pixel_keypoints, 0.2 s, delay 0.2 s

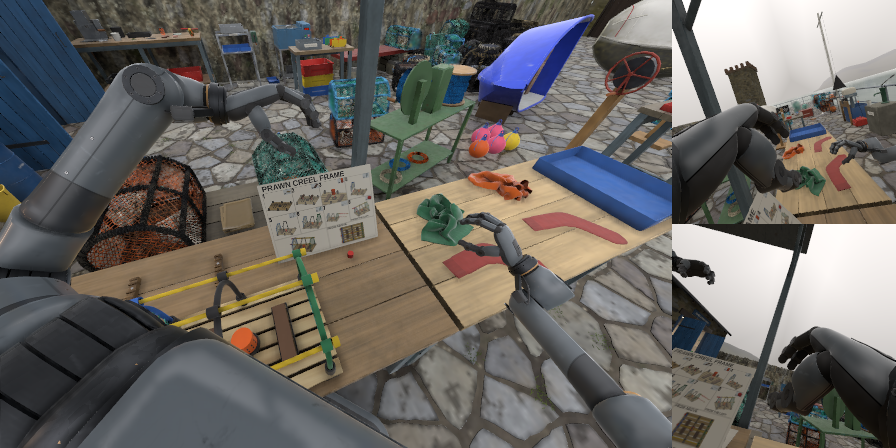R 367 24 636, -68 -21 71, -4 -95 -32, 47, tips 16 15 123, 26 79 125, 6 79 125, -15 79 121. L -68 -174 439, 68 54 50, -65 75 9, 53, tips 16 -12 123, 27 -82 125, 6 -82 124, -16 -81 121. Base. Camera 740, 0 -67 -74

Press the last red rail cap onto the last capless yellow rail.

R680528500626529502629492498t500499500i500500500m500500500r500500500 L470340579485432598516401601t500500500i500499500m500500501r500500500 B500500500
